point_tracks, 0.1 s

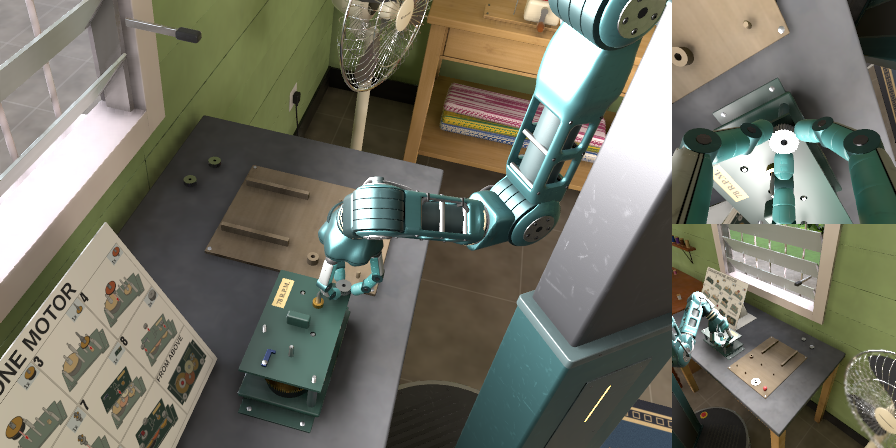R 13 99 1043, -9 71 70, 30 69 -66, 23, tips 0 -20 152, 17 10 152, -17 10 152. Base. Camera 892, 9 -71 -70
0: (350.8, 232.1, 0.959)
1: (338.9, 273.6, 1.057)
2: (347.1, 293.6, 1.028)
3: (0.000, -0.020, 0.152)
4: (0.017, 0.010, 0.152)
5: (-0.017, 0.010, 0.152)
base: (0.000, 0.000, 0.000)

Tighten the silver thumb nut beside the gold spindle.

0: (350.6, 231.8, 0.959)
1: (338.5, 272.7, 1.058)
2: (347.5, 294.3, 1.027)
3: (0.000, -0.023, 0.152)
4: (0.019, 0.011, 0.151)
5: (-0.019, 0.011, 0.152)
